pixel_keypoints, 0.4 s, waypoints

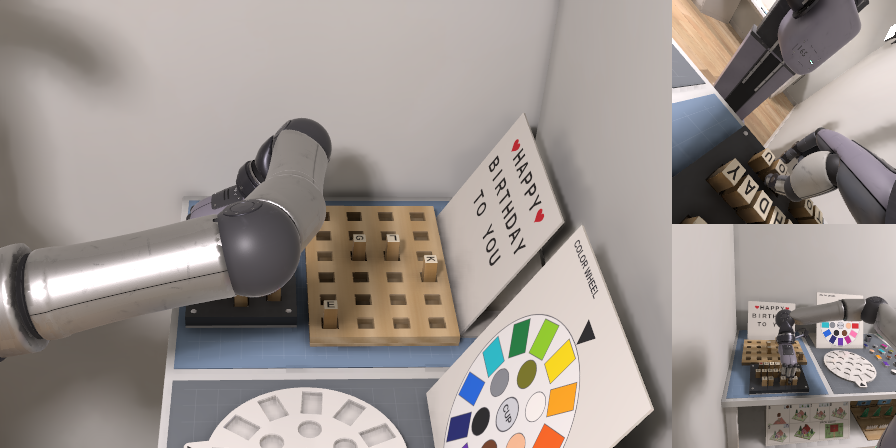R -156 52 1404, -12 80 59, -99 -6 -12, 4, tips 13 28 105, 13 52 106, 5 37 56, -8 34 50. Base. Camera 927, 4 -80 -60

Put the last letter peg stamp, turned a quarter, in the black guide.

R381449503383565502367565503t501507498i501492497m500500500r500500500 B500500500
